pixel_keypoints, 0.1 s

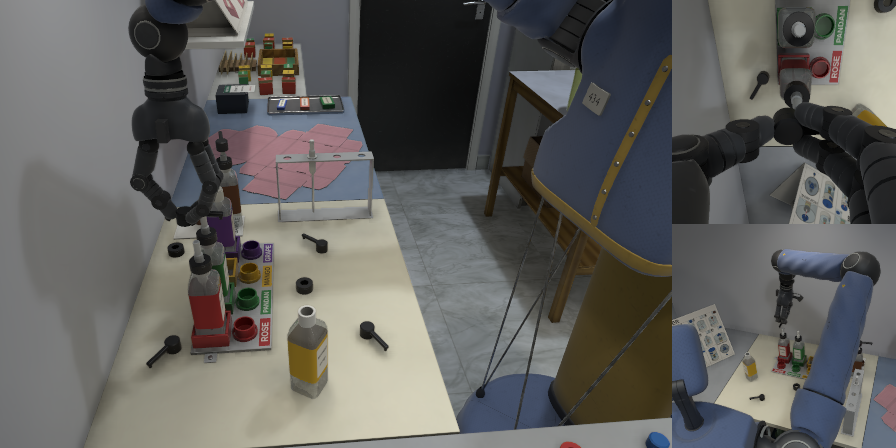R -246 -25 810, -1 90 44, 100 1 2, 15, tips 0 -18 175, 15 18 177, -15 19 177. Base. Camera 710, 0 -83 -55

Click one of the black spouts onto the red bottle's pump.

R341384504344492502357491503t500527486i500477490m500476490 B500500500
